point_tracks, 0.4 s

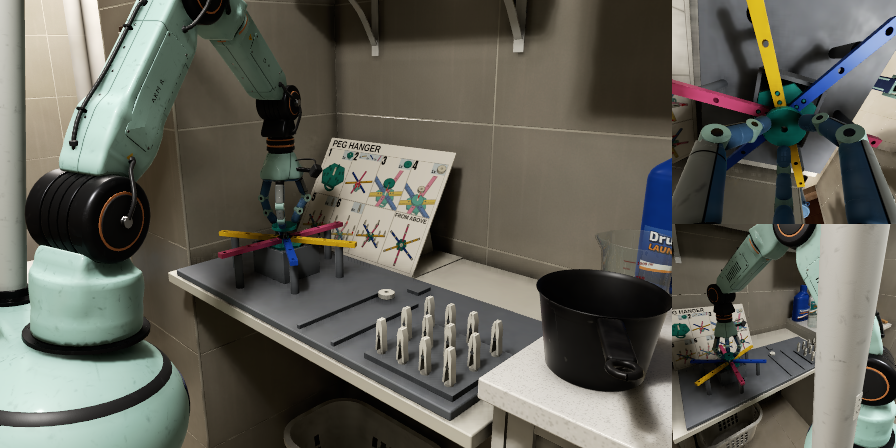R -115 -12 1258, 2 96 28, -88 14 -45, 38, tips 0 -25 146, 24 14 147, -25 14 147. Base. Camera 479, -2 -96 -28
0: (280.5, 163.9, 1.225)
1: (294.9, 215.9, 1.271)
2: (270.6, 219.6, 1.245)
3: (0.000, -0.025, 0.146)
4: (0.024, 0.014, 0.147)
5: (-0.025, 0.014, 0.147)
base: (0.000, 0.000, 0.000)

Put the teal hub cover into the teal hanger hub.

0: (280.7, 168.3, 1.227)
1: (292.0, 220.5, 1.270)
2: (274.1, 223.3, 1.251)
3: (0.000, -0.019, 0.143)
4: (0.013, 0.008, 0.143)
5: (-0.014, 0.008, 0.143)
